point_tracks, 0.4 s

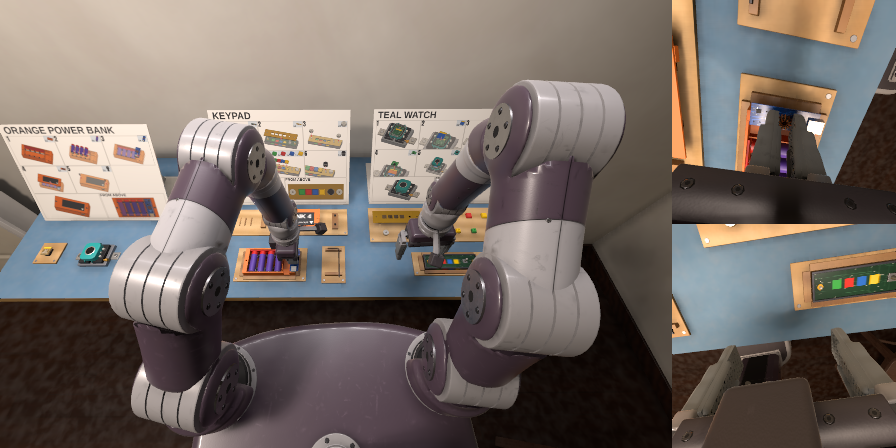R 210 71 735, 0 54 84, 100 -5 3, 94. L -123 95 830, 0 54 84, 0 84 -54, 13. Base. Camera 798, 0 -54 -84
0: (431.4, 225.6, 0.634)
1: (395.8, 252.1, 0.733)
2: (440.5, 249.8, 0.736)
10: (285.8, 235.2, 0.728)
11: (291.6, 261.5, 0.821)
12: (292.5, 251.0, 0.839)
base: (0.000, 0.000, 0.000)

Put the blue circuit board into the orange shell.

0: (431.3, 225.5, 0.634)
1: (395.8, 252.0, 0.733)
2: (440.5, 249.6, 0.737)
10: (282.3, 234.1, 0.724)
11: (288.7, 258.6, 0.820)
12: (289.3, 252.2, 0.831)
